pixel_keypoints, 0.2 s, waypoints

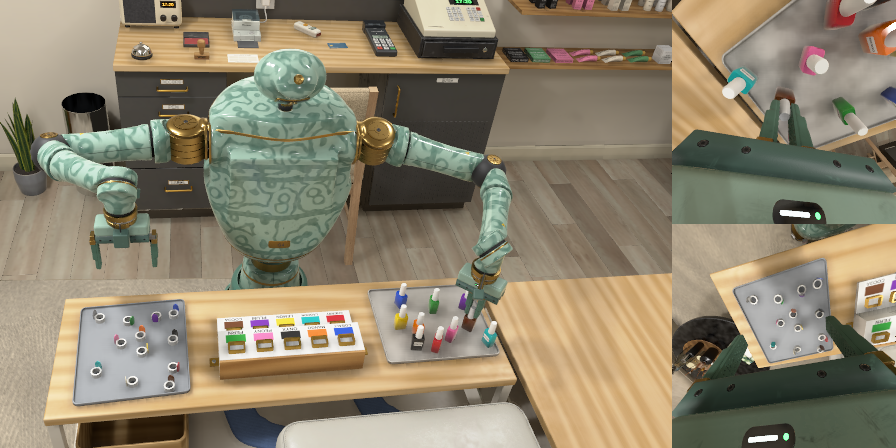R -472 85 1521, -10 78 62, 98 -3 19, 110. L 346 219 1703, -9 77 63, -83 -40 38, 14. Base. Camera 1268, 9 -78 -62

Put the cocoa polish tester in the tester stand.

R293517493283579497314578490 L651553481636604480643609483 B500500500
